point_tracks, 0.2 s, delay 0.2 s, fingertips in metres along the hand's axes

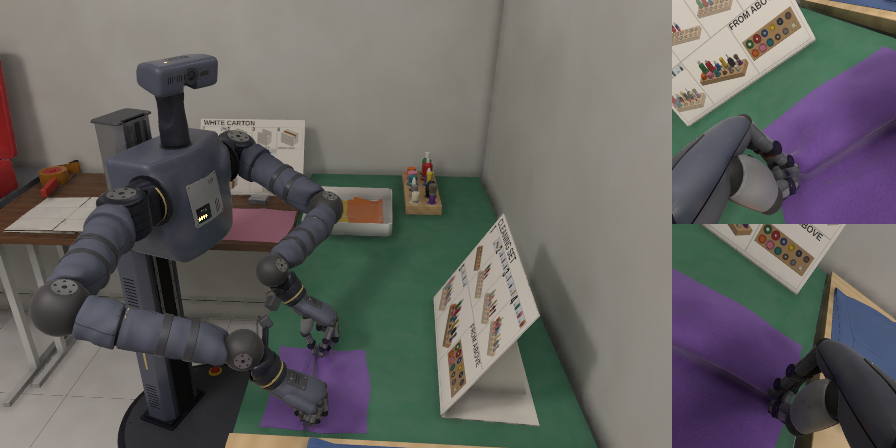R -51 380 1076, 5 84 54, 100 0 -9, 0, tips 16 33 124, 24 47 125, 6 47 125, -10 43 56, -22 42 51. L -33 291 1254, 3 93 35, -100 0 9, 0, tips 16 -33 123, 23 -46 124, 6 -46 121, -10 -43 56, -22 -42 51. Base. Camera 842, -1 -89 -45
0: (304.4, 373.2, 1.012)
1: (304.0, 415.1, 1.077)
2: (314.0, 415.4, 1.075)
3 thumb: (0.016, 0.033, 0.124)
4 index: (0.024, 0.047, 0.125)
5 middle: (0.006, 0.047, 0.125)
6 ring: (-0.010, 0.043, 0.056)
7 little: (-0.022, 0.042, 0.051)
10: (318.5, 303.2, 1.212)
11: (316.4, 349.0, 1.255)
12: (325.0, 349.2, 1.253)
13 thumb: (0.016, -0.033, 0.123)
14 index: (0.023, -0.046, 0.124)
15 middle: (0.006, -0.046, 0.121)
16 ring: (-0.010, -0.043, 0.056)
17 little: (-0.022, -0.042, 0.051)
base: (0.000, 0.000, 0.000)

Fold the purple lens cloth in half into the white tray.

0: (304.8, 359.6, 0.997)
1: (303.6, 402.9, 1.062)
2: (313.8, 403.3, 1.061)
3 thumb: (0.018, 0.062, 0.112)
4 index: (0.019, 0.034, 0.119)
5 middle: (0.004, 0.035, 0.118)
7 little: (-0.021, 0.041, 0.052)
10: (317.9, 291.1, 1.197)
11: (315.8, 338.0, 1.240)
12: (324.5, 338.1, 1.238)
13 thumb: (0.018, -0.056, 0.114)
14 index: (0.019, -0.033, 0.119)
15 middle: (0.005, -0.042, 0.119)
16 ring: (-0.011, -0.043, 0.056)
17 little: (-0.021, -0.041, 0.051)
